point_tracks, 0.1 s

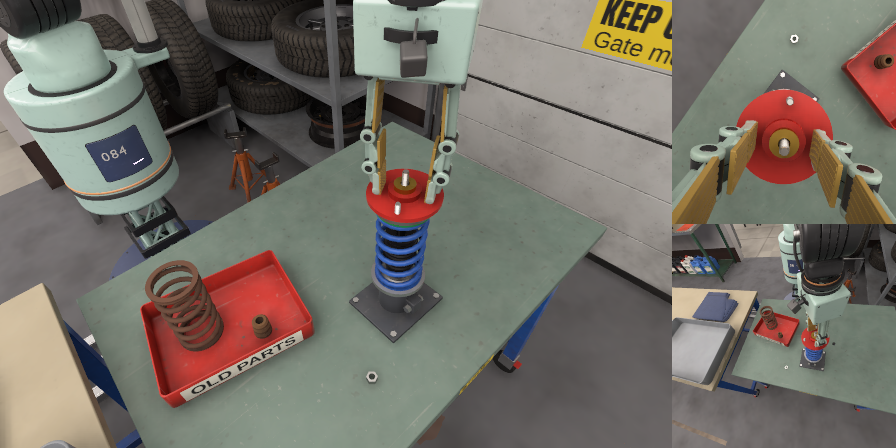R 98 -63 560, 6 70 71, -94 -19 27, 62. Camera 665, -6 -70 -71
0: (410.8, 99.8, 0.474)
1: (433.9, 183.0, 0.548)
2: (376.2, 173.5, 0.571)

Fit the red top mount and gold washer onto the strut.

0: (411.3, 93.9, 0.469)
1: (434.6, 178.8, 0.543)
2: (376.3, 169.4, 0.565)
